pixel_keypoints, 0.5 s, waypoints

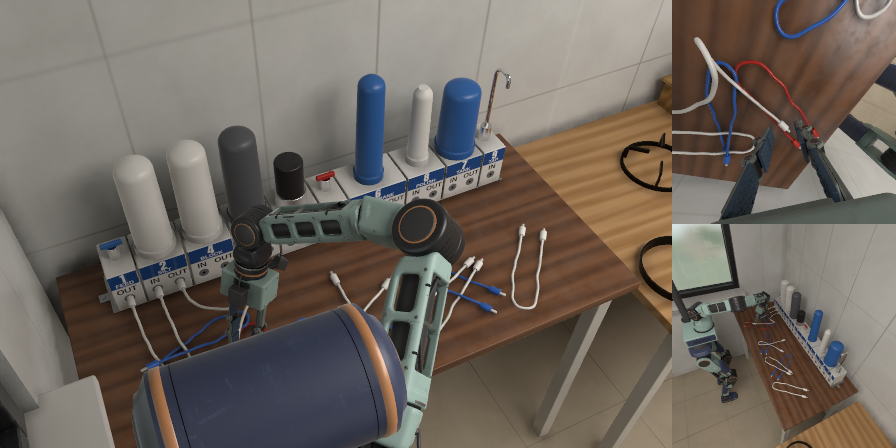R -187 241 1406, -14 84 52, 89 34 -31, 37. Base. Camera 1298, -1 -68 -74

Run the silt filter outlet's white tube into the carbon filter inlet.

R388633497378703490406704500 B500500500
